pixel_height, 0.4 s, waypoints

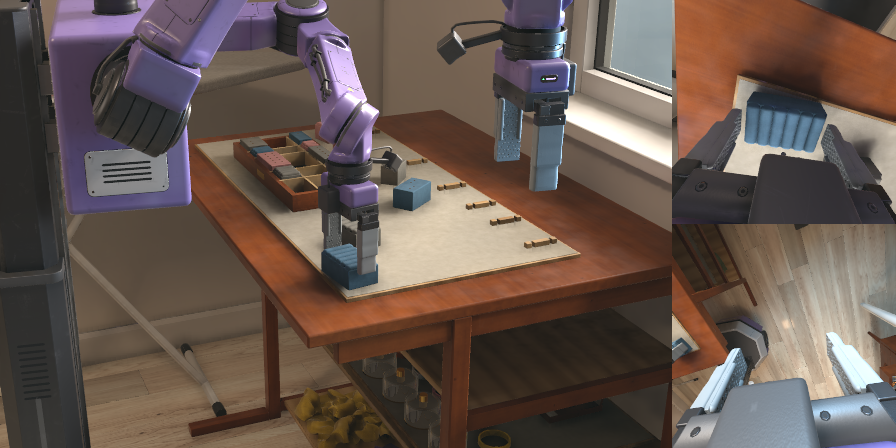R 206 361 1070, 0 100 0, 22 0 -98, 94. L 16 630 1442, 0 100 0, -49 0 87, 94. Base. Camera 679, 0 37 93, 100 1 0

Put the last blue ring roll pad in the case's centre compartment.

R523163318 L348252049500499500479 B500500500
